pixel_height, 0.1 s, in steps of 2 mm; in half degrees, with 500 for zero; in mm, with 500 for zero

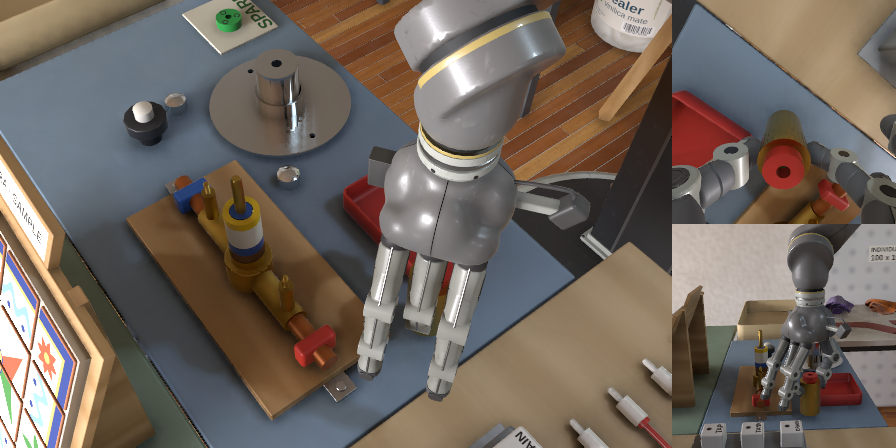R 87 595 375, 0 100 1, -32 1 -95, 36, tips 0 -31 175, 30 94 176, 0 29 177, -30 95 176. Camera 1515, 0 80 59, 100 0 0

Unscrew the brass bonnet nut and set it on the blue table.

R432286454500500500485t500524491i500501500m500467486r500500499
